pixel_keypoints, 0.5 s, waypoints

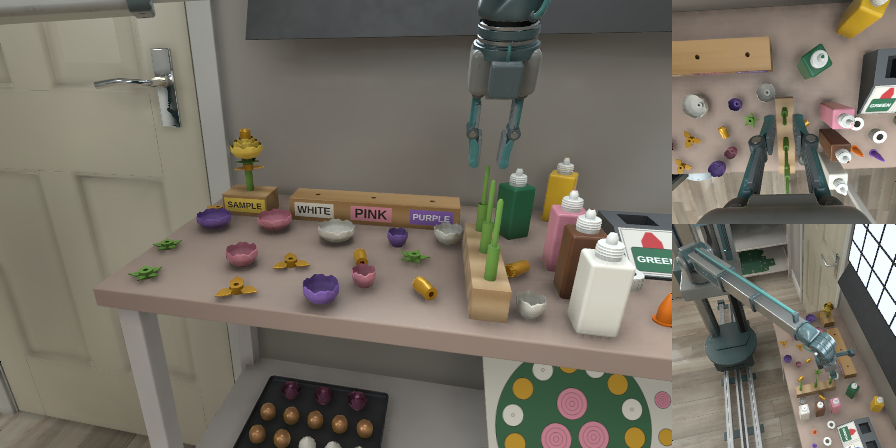R 198 -91 556, 8 80 60, 97 7 -22, 22. Base. Camera 1077, -1 -92 -38

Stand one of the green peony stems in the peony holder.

R659358561 B500500500
